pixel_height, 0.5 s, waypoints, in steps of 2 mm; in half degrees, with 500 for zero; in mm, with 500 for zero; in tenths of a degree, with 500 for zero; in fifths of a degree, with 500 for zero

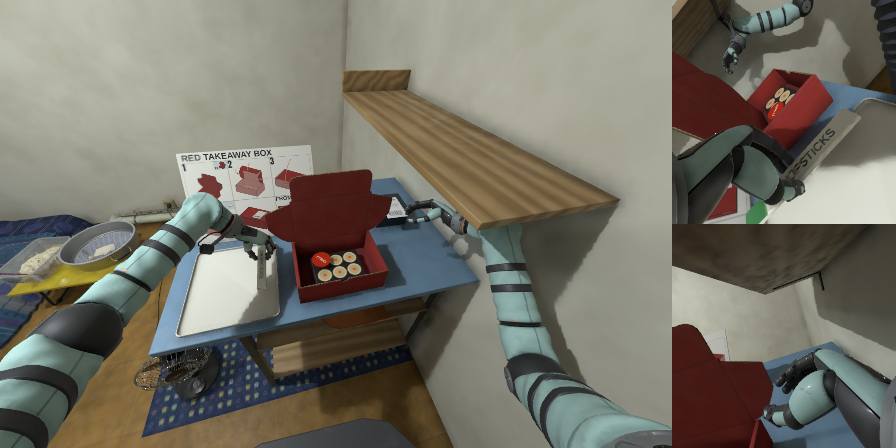R 215 402 478, -90 42 12, 13 0 99, 26, tips 13 20 105, 18 58 106, 4 58 105. L -204 515 415, -1 100 0, -98 -1 -21, 19, tips 13 -21 105, 18 -53 106, 3 -53 105. Base. Head -11 36. Camera 1386, 1 68 74, 100 -2 0

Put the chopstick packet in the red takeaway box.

R409214492500500500499 L266254454499468499485t501487497i500507498m500504499 B500500500
